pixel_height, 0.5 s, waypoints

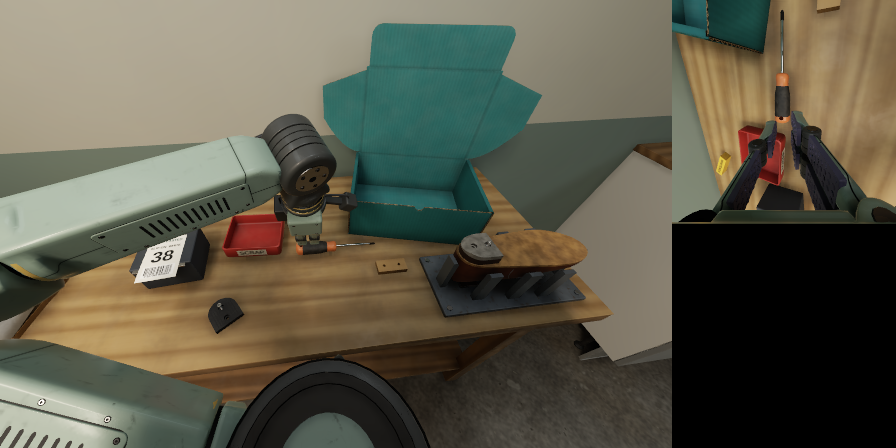R -59 377 338, -6 93 36, 10 36 -93, 18. Base. Head -4 46. Camera 499, 0 72 69, 100 0 0

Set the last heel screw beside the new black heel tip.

R407212161497504478500 B500500500 E499499
